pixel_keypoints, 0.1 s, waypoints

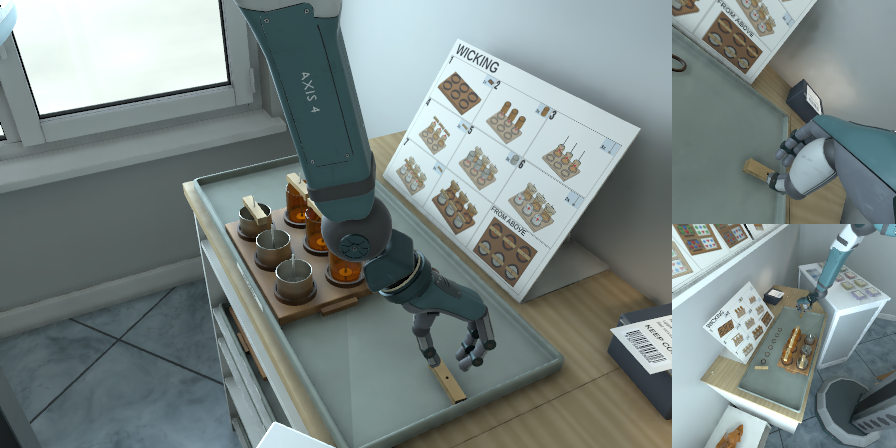R 143 168 745, 4 88 48, 100 -8 5, 21, tips 15 29 124, 21 65 125, 4 64 125. Camera 627, 0 -81 -58

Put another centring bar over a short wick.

R614601520592717519627713519t500498500i500502500m500503500
